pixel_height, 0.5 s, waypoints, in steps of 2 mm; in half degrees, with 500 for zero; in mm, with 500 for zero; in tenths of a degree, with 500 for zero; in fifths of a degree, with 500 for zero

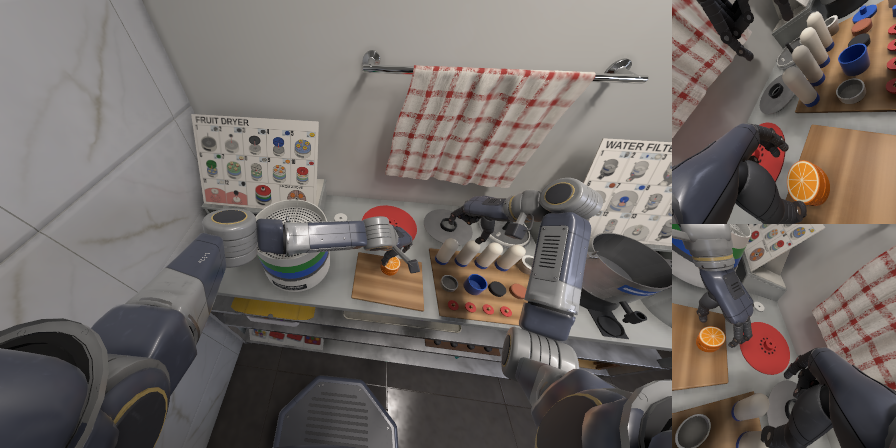R 361 507 400, 4 100 6, -63 -2 78, 47, tips 15 4 124, 15 89 126, 6 43 74, -10 40 66, -22 39 59. L 181 618 388, -3 100 6, -78 2 -63, 68, tips 15 -5 124, 24 -89 126, 6 -89 125, -10 -40 66, -21 -39 60. Base. Head 5 50. Camera 1501, 0 77 64, 100 0 0

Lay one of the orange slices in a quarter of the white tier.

R464229497500500500501i500500500m500500500r500500500l500500500 L391260426500500500501t500500500i500500500m500499500r500500500l500500500 E501499
